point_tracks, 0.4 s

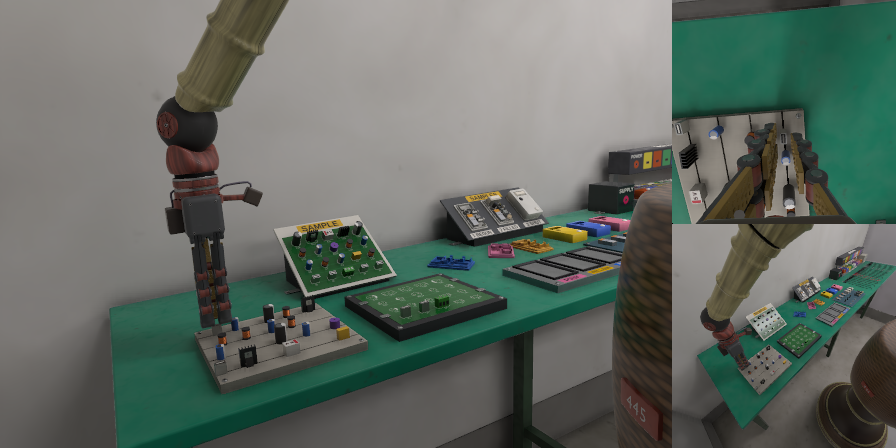R -186 130 715, 8 98 20, -41 -15 90, 16. Base. Camera 1111, -7 -98 -20
0: (202.0, 232.0, 0.691)
1: (214.8, 312.3, 0.699)
2: (210.7, 304.9, 0.731)
base: (0.000, 0.000, 0.000)

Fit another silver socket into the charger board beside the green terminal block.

0: (203.1, 234.2, 0.692)
1: (215.5, 314.5, 0.699)
2: (211.4, 307.0, 0.732)
